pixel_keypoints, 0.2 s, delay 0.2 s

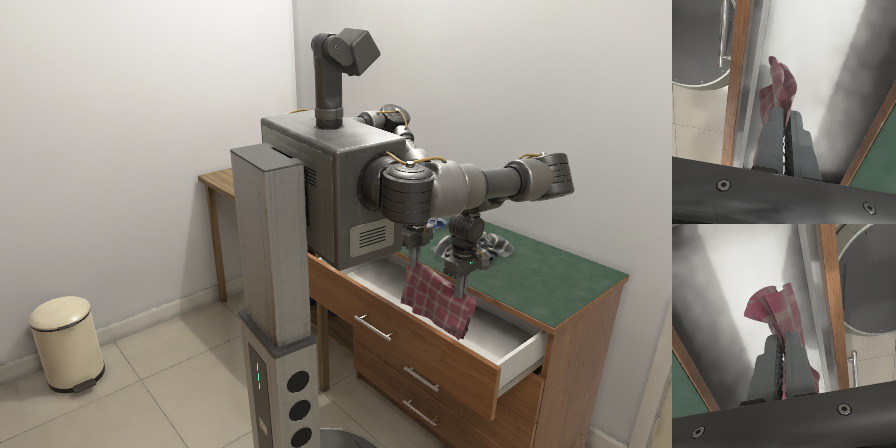R 356 196 1508, 2 91 41, -78 27 -56, 5. L 241 120 1630, 2 91 42, 78 -28 56, 4. Base. Camera 1670, -2 -91 -41

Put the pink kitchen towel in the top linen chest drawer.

R622572511621624510618628514 L575529511576578510573581513
